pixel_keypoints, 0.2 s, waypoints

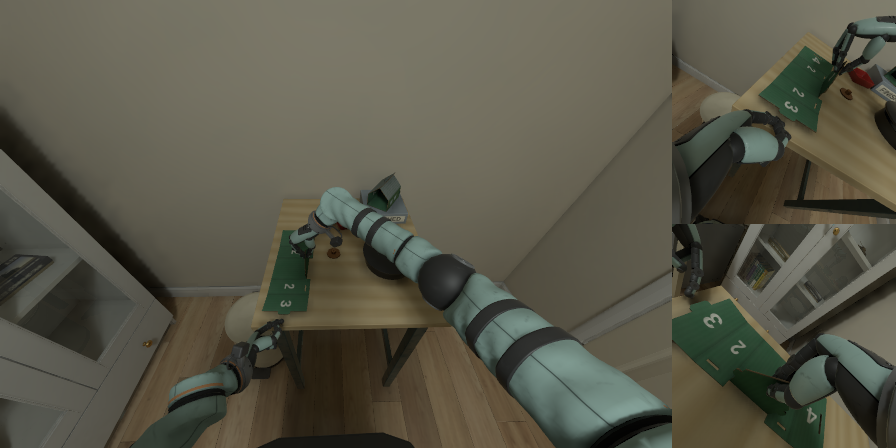R -95 90 650, 0 74 67, -100 -1 0, 0, tips 13 27 104, 17 37 104, 4 37 104. L -112 264 519, 84 9 53, 52 16 -84, 0, tips 28 -65 79, 24 -92 102, 4 -33 54. Base. Camera 573, 1 -74 -67

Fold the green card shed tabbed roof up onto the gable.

R462501506470546505463546505t501515495i499492496m500497498 L396684504452672503450664503t500500500i500500500m500500500 B500500500
